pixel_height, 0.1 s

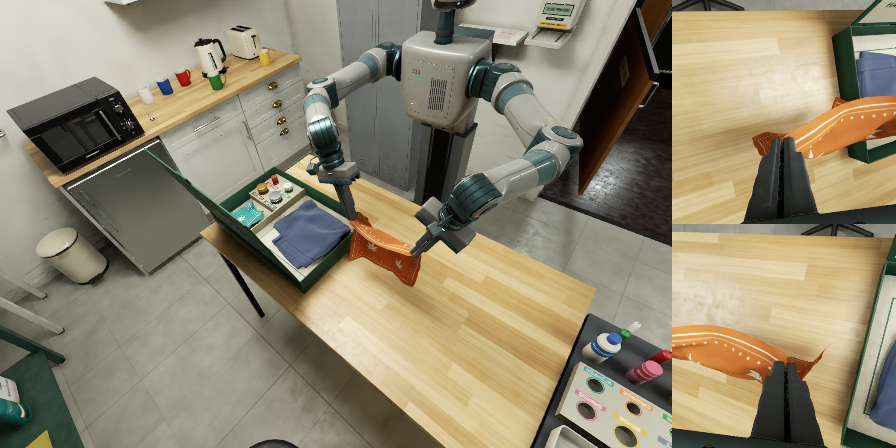R -27 688 655, 22 92 -32, -72 37 59, 2. L 141 689 508, -34 92 19, -67 -38 64, 2. Base. Camera 978, -8 74 67, 99 11 0

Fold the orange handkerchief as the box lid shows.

R347220281497500502499 L411257279497500502498 B500500500
